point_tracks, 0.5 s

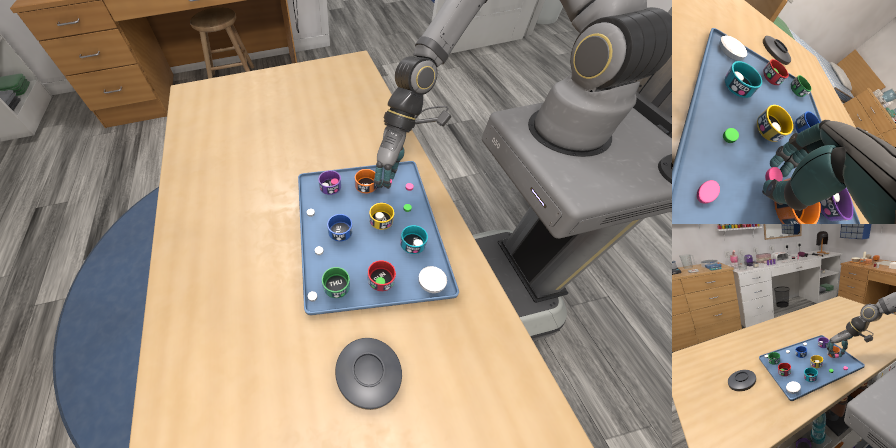R 117 -99 753, 7 57 82, -57 69 -44, 13, tips 13 26 104, 20 51 105, 5 52 105. Base. Camera 606, -6 -59 -81
0: (390.7, 136.2, 0.655)
1: (391.0, 173.8, 0.760)
2: (383.6, 183.2, 0.746)
3: (0.013, 0.026, 0.104)
4: (0.020, 0.051, 0.105)
5: (0.005, 0.052, 0.105)
base: (0.000, 0.000, 0.000)

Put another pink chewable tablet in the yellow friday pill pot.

0: (381.9, 155.8, 0.614)
1: (382.6, 196.1, 0.714)
2: (375.3, 200.7, 0.708)
3: (0.013, 0.028, 0.104)
5: (0.005, 0.051, 0.104)
